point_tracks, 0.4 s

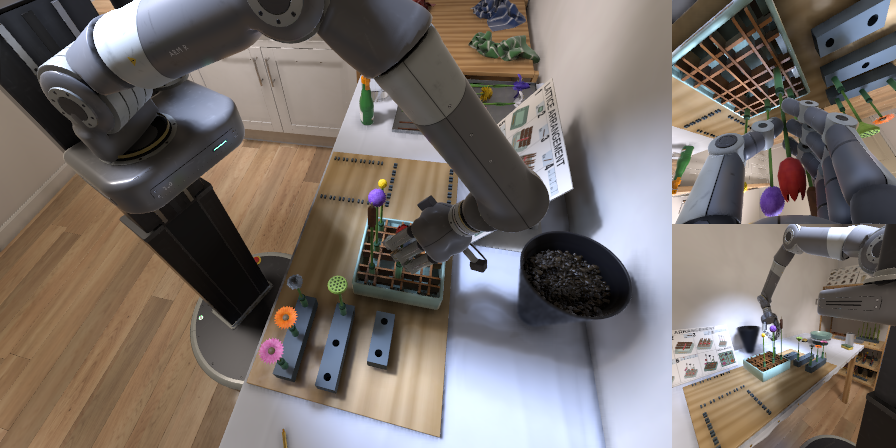R 148 51 724, -38 32 87, -69 53 -50, 2, tips 0 -13 175, 30 5 177, 0 13 178, -30 9 177. Base. Camera 835, -10 -59 -80
0: (439.4, 229.5, 0.620)
1: (406.3, 243.5, 0.729)
2: (400.3, 249.2, 0.718)
3: (0.000, -0.013, 0.175)
4: (0.030, 0.005, 0.177)
5: (0.000, 0.013, 0.178)
6: (-0.030, 0.009, 0.177)
base: (0.000, 0.000, 0.000)

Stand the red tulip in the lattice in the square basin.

0: (436.5, 238.9, 0.645)
1: (404.8, 251.3, 0.754)
2: (399.5, 256.5, 0.744)
3: (0.000, -0.009, 0.174)
5: (0.000, 0.009, 0.177)
